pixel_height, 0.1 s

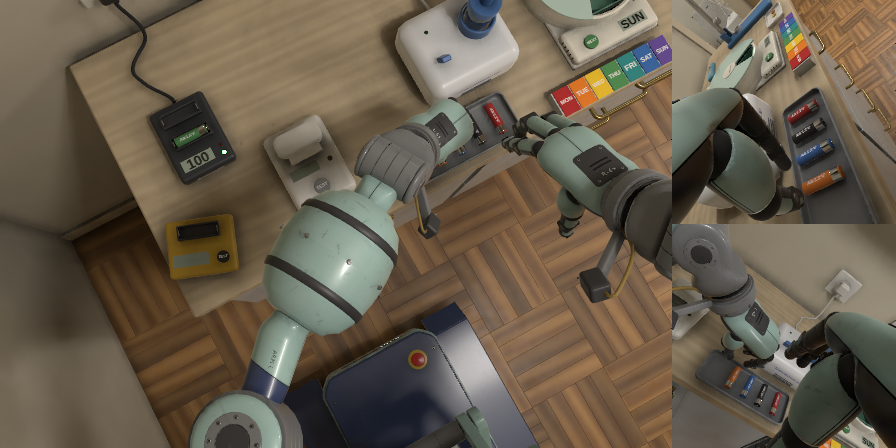R 233 696 143, 0 100 0, -47 0 88, 96, tips 15 -12 123, 21 106 124, 4 106 125, -13 107 122. L 139 857 236, -8 98 16, -80 4 -60, 9, tips 15 -30 125, 15 -64 126, 7 -43 74, -10 -40 66. Camera 930, 0 99 14, 100 0 0

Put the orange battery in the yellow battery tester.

R539183234500500500500 L439145056501515501499t500500500i500501500m500500500r500500500
